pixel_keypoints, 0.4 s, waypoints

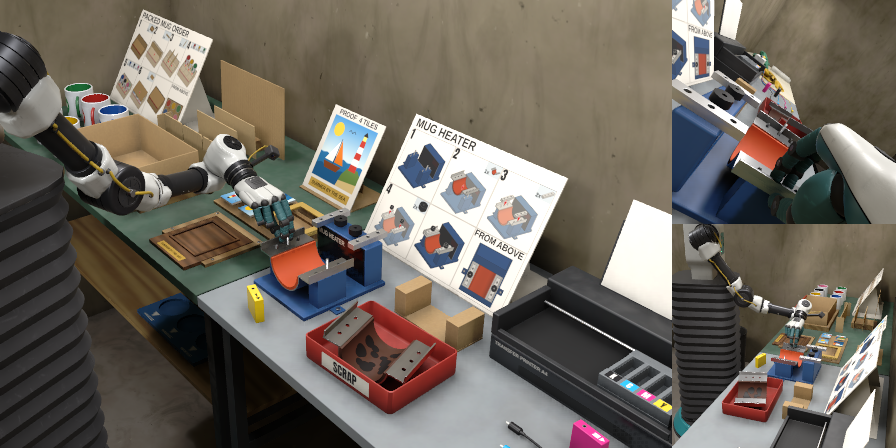R -111 24 1758, 30 95 11, 53 -7 -85, 8, tips 15 36 124, 23 59 125, 6 59 125, -10 42 57, -22 41 51. Base. Camera 952, 0 -88 -48

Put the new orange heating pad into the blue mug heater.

R428433500442517502450514498t500497501i501503500m501505500r500498508l501498507 B500499500
